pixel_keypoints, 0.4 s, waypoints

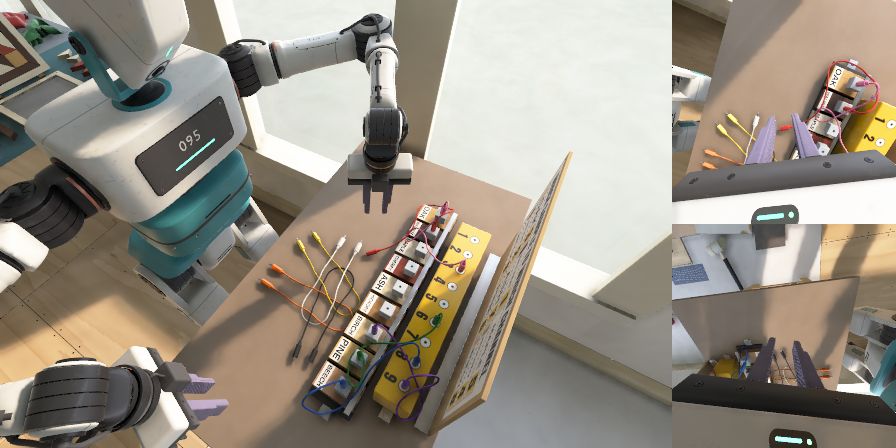R -203 282 572, 23 43 87, -67 -58 46, 33. L 96 -41 840, 5 51 86, 100 0 -6, 30. Base. Camera 788, -4 -60 -80

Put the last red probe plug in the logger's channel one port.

R328755500385775500369736500 L545431512552491489530478508
